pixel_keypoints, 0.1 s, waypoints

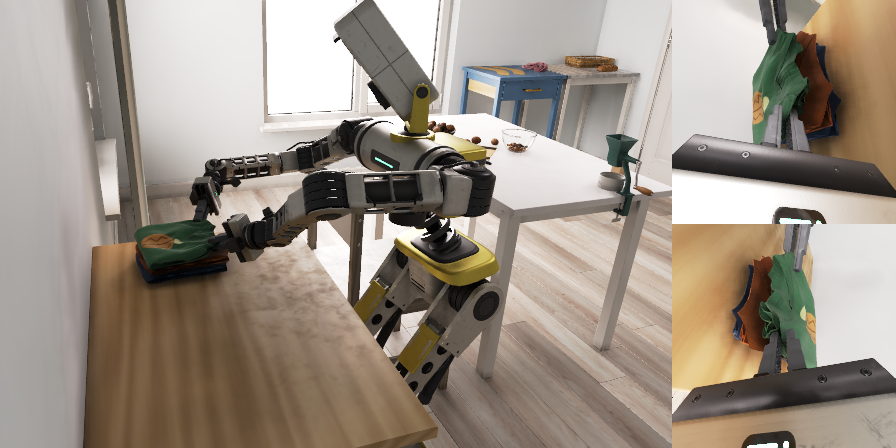R -375 -9 1559, -8 71 -70, -14 -70 -70, 9. L -305 47 1437, -83 14 54, 36 87 33, 8. Base. Camera 710, 3 -91 -41

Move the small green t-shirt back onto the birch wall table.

R373449500365497498361490502 L414517500381531499378521501 B500500500
